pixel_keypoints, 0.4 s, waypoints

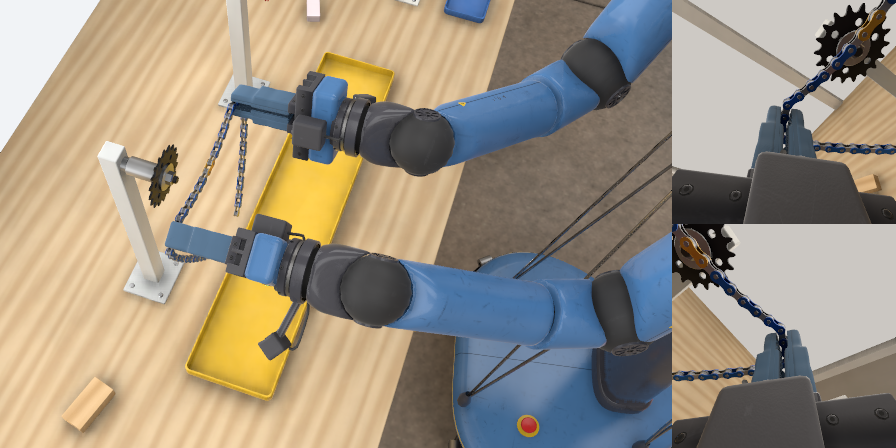R -112 -149 979, -95 -24 19, 8 -79 -61, 8. L -170 15 888, -95 -25 18, 15 14 98, 8. Camera 1157, 5 -48 -88

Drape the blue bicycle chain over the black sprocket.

R495344480398314468400291473 L438558477336510463331508471
